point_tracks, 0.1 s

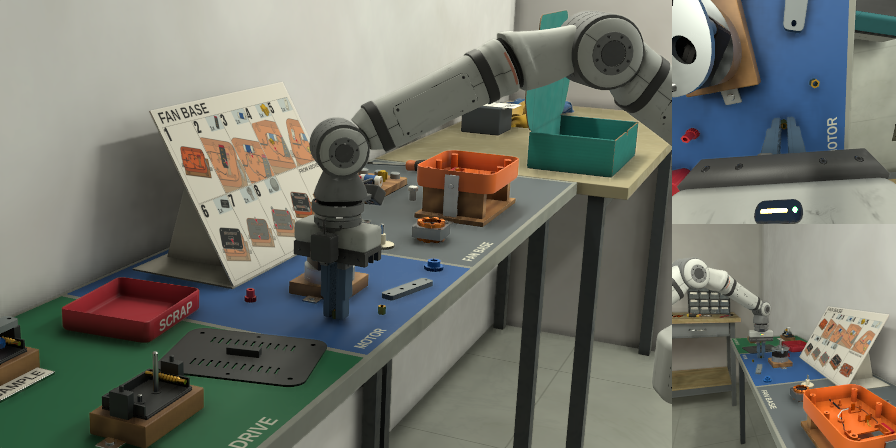R 0 115 1416, -2 97 26, 86 15 -48, 9. Camera 498, 2 -96 -26
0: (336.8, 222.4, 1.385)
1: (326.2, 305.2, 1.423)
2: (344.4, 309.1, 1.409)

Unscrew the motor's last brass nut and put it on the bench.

0: (337.4, 224.6, 1.386)
1: (322.8, 306.4, 1.426)
2: (347.8, 312.1, 1.407)
